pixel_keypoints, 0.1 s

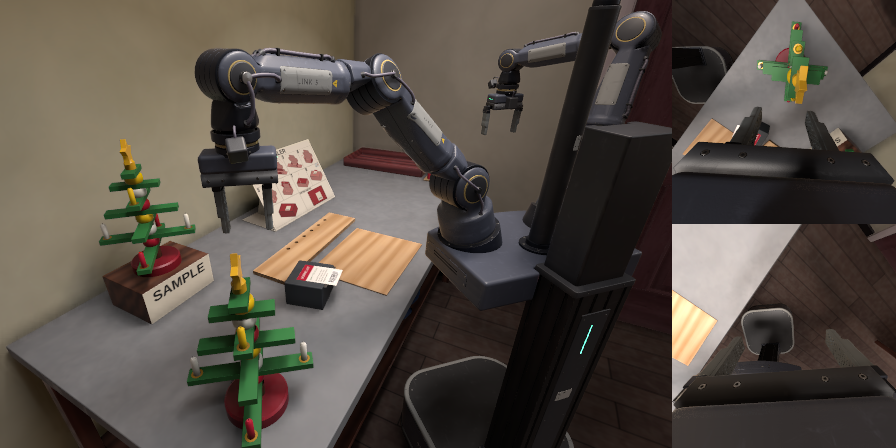R 574 -331 1252, 1 89 45, 96 -14 24, 110. L -145 -2 585, 1 89 45, -99 8 -15, 58. Base. Camera 656, -1 -89 -45

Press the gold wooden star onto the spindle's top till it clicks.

R668305501645361500676357501 L425371565399478555463470562 B500500500
